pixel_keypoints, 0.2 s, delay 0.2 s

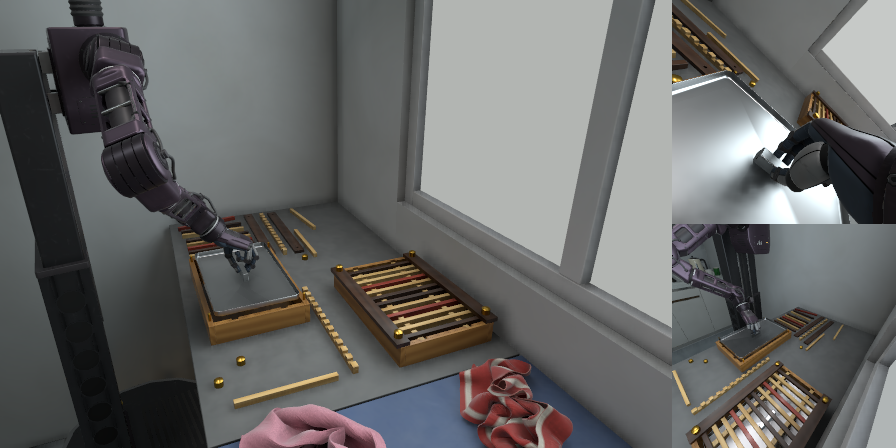R -232 107 1138, 5 92 38, 93 -18 32, 9, tips 13 31 104, 21 53 106, 5 54 105, -8 34 50, -17 32 46. Base. Camera 614, -1 -92 -38

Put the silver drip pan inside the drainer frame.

R399506506401574507410572504t501514494i499493498m500495498r500500500l500500500 B500500500
